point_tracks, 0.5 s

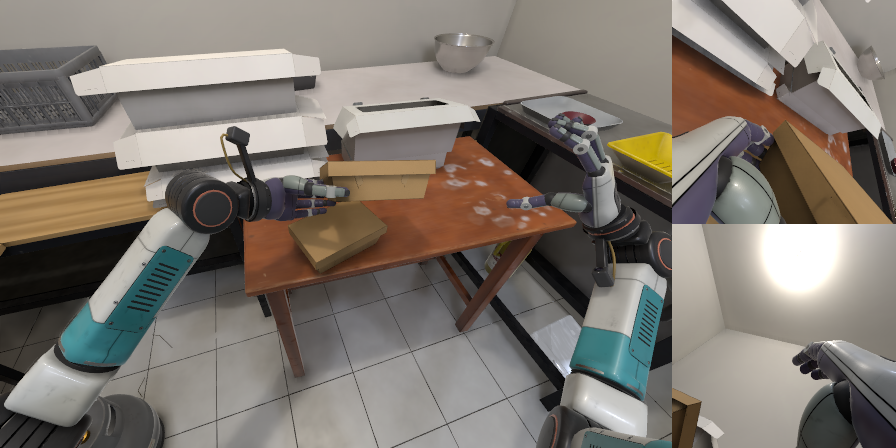R 307 -87 436, -81 -38 44, -6 -69 -72, 93, tips 14 -25 115, 21 118 110, 4 119 114, -12 120 110, -29 114 88. L -1 -60 488, 99 1 16, 16 17 -97, 93, tips 15 11 121, 22 -107 117, 4 -98 123, -12 -97 119, -28 -95 102. Camera 475, 0 -71 -71
0: (623.6, 193.3, 0.384)
1: (513.2, 195.4, 0.477)
2: (544.9, 135.6, 0.396)
3: (0.014, -0.025, 0.115)
4: (0.021, 0.118, 0.110)
5: (0.004, 0.119, 0.114)
6: (-0.012, 0.120, 0.110)
7: (-0.029, 0.114, 0.088)
10: (265.5, 187.2, 0.469)
11: (340.2, 190.8, 0.433)
12: (330.3, 187.9, 0.543)
13: (0.015, 0.011, 0.121)
14: (0.022, -0.107, 0.117)
15: (0.004, -0.098, 0.123)
16: (-0.012, -0.097, 0.119)
17: (-0.028, -0.095, 0.102)

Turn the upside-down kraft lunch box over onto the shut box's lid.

0: (649.2, 192.3, 0.370)
1: (530.5, 199.3, 0.465)
2: (562.4, 133.0, 0.397)
5: (0.004, 0.120, 0.114)
6: (-0.013, 0.120, 0.110)
10: (249.5, 207.1, 0.458)
11: (327.2, 212.3, 0.451)
12: (311.5, 190.7, 0.538)
13: (0.015, -0.012, 0.123)
14: (0.021, -0.088, 0.122)
15: (0.004, -0.086, 0.123)
